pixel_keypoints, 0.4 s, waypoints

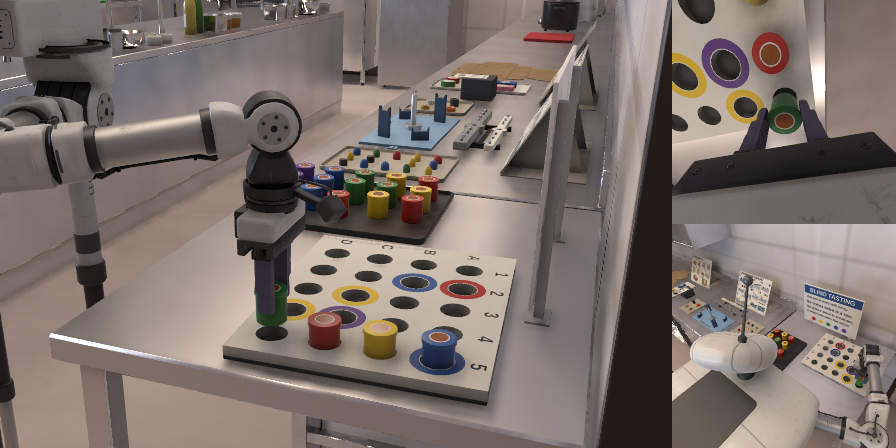R -79 90 950, -2 94 35, -30 33 -90, 41. Base. Camera 487, 2 -94 -34

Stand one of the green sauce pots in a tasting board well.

R436481502444601498429626507 B499500500
